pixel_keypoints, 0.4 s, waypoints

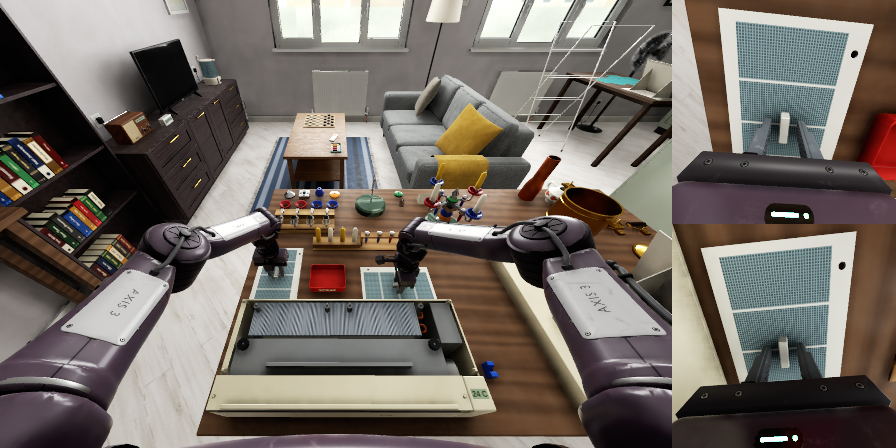R 225 220 815, 0 70 71, 0 -71 70, 36. L -225 183 851, 0 71 71, 100 0 -1, 36. Base. Head 0 45. Camera 754, 0 -70 -71

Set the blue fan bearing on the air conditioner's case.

R570557484563597485560575486 L432537482 B500500500
